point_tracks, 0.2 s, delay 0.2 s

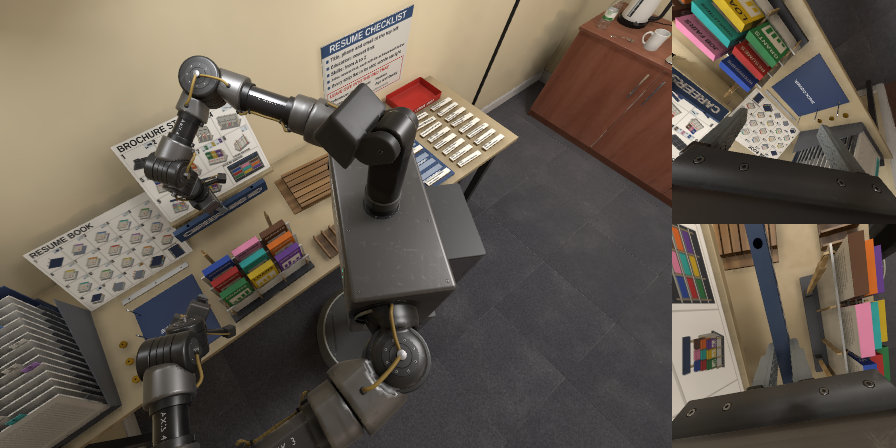R -384 -57 1050, 20 30 93, 62 70 -36, 17. L -375 246 823, -37 6 93, -33 93 -19, 98. Base. Camera 1184, -3 -49 -87
0: (199.2, 192.4, 0.938)
1: (218.2, 202.5, 1.057)
2: (223.6, 210.0, 1.043)
10: (189.9, 327.9, 0.712)
11: (183.6, 338.5, 0.812)
12: (202.0, 294.7, 0.834)
base: (0.000, 0.000, 0.000)

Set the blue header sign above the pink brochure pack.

0: (200.2, 198.3, 0.900)
1: (221.4, 210.3, 1.016)
2: (225.5, 216.3, 1.004)
10: (190.0, 327.8, 0.712)
11: (183.7, 338.4, 0.813)
12: (202.0, 294.7, 0.835)
